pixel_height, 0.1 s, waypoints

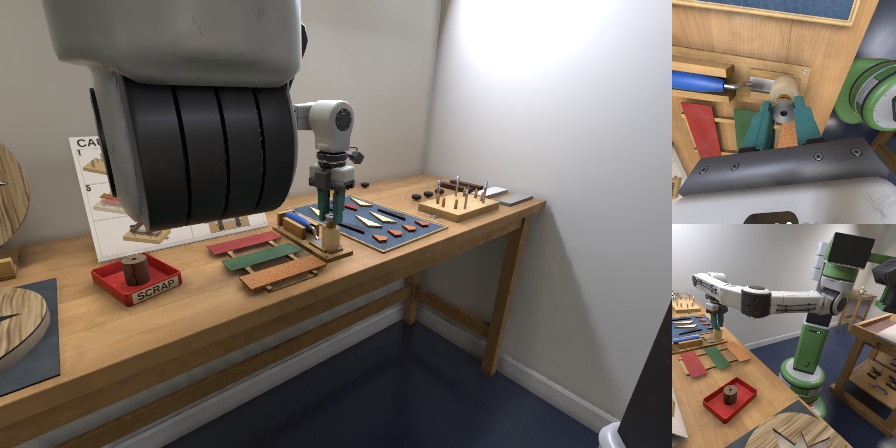R -8 271 775, -1 100 0, 84 0 -55, 28. Base. Camera 367, 1 35 94, 100 -2 0

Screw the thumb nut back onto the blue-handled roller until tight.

R330216096501501500510 B500500500
